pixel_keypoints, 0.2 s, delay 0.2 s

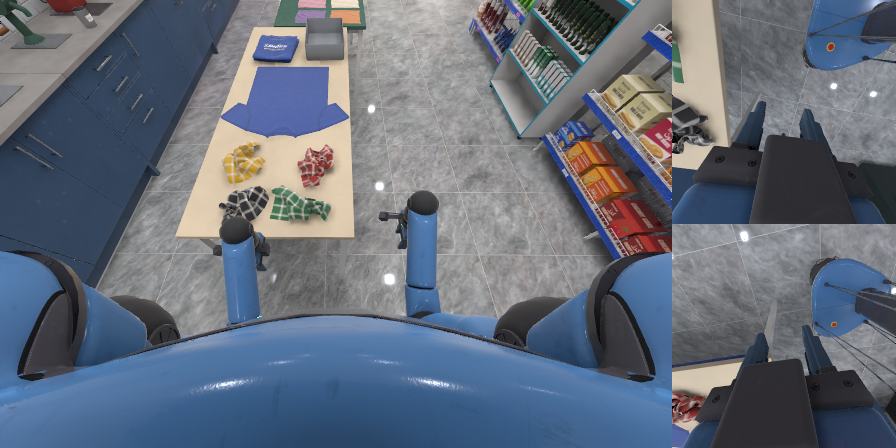R 232 52 797, 0 47 88, 0 88 -47, 50. L -249 122 760, 0 46 89, 0 89 -46, 50. Base. Head 0 62. Camera 870, 0 -47 -88

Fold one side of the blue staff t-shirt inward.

R574496500562507500565534500 L415532501425567501428537501 B503443517
